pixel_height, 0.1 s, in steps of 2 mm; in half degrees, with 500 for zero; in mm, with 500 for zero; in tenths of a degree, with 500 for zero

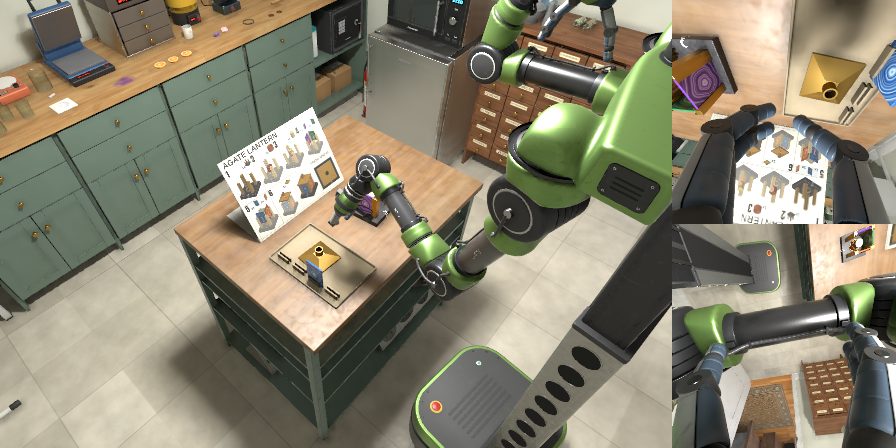R 512 473 948, 0 100 0, -66 0 76, 126, tips 0 -75 146, 12 74 147, -12 74 147. L -13 1000 932, -19 92 33, -67 12 -73, 19, tips 0 19 146, 12 -17 147, -12 -17 147. Base. Camera 2025, -2 74 67, 100 3 0

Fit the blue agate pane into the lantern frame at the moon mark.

R575042776500500500500 L327233508496501499499t500500500i500500500m500501500 B500500500
